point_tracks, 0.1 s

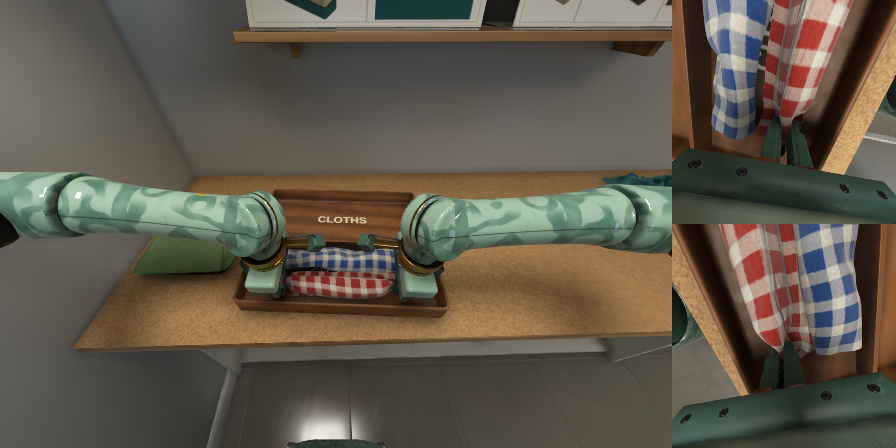R 129 129 459, -2 61 80, 4 -79 61, 4. L -116 124 468, 0 60 80, -3 80 -60, 9. Base. Head 0 46. Camera 1267, 0 -70 -72
0: (415.8, 257.5, 0.363)
1: (398.7, 291.4, 0.451)
2: (397.2, 280.3, 0.466)
10: (265.5, 253.8, 0.372)
11: (278.3, 288.9, 0.459)
12: (280.8, 275.7, 0.477)
base: (0.000, 0.000, 0.000)
head: (0.001, 0.799)

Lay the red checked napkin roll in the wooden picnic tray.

0: (415.2, 256.3, 0.364)
1: (398.3, 289.9, 0.453)
2: (397.0, 280.0, 0.466)
10: (265.7, 251.4, 0.373)
11: (278.3, 286.9, 0.460)
12: (280.7, 275.0, 0.476)
